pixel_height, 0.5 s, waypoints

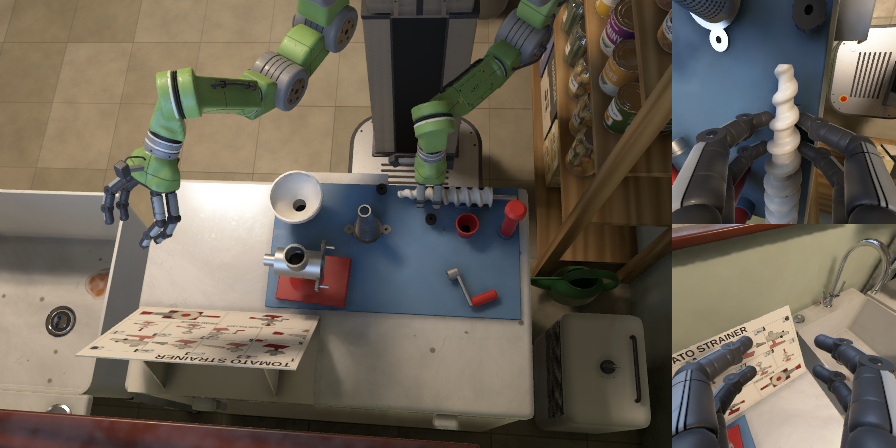R -456 1016 376, -46 57 -68, -83 0 56, 64, tips 18 -40 147, 18 40 146, -18 40 146, -18 -40 146. L 75 1389 568, -2 97 -24, 7 24 97, 22, tips 18 19 145, 18 -19 145, -18 -23 146, -18 23 146. Base. Camera 1424, -9 94 34, 99 10 0

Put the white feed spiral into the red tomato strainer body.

R134226408500500500501t500500500i500500500m500500500r500500500 L428192042500500500485t500475487i500537479m500542476r500459478 B501500500
